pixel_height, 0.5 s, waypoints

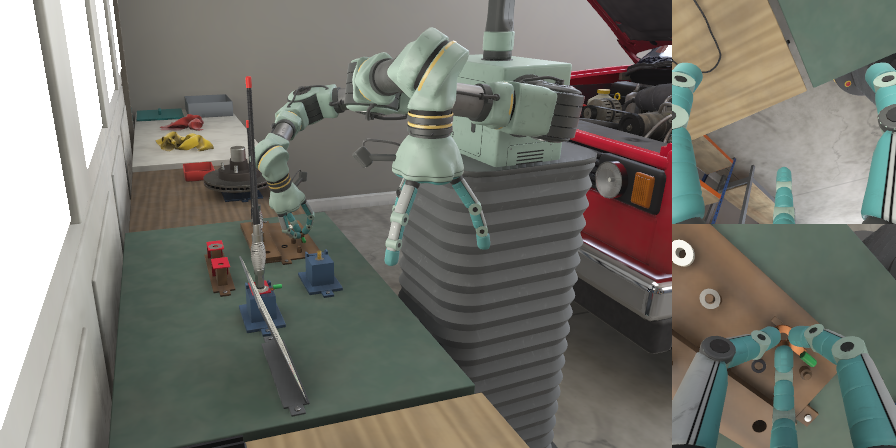R -100 571 1464, 27 92 28, 50 12 -86, 9, tips 0 -12 147, 12 7 147, -11 6 147. L 124 314 775, 0 100 0, -36 0 93, 142, tips 0 82 147, 71 -41 147, -71 -41 147. Base. Camera 617, 0 35 94, 100 0 0

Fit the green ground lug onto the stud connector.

R308230089463410500491t500509496i490494494m511494493 L423237303 B500500500
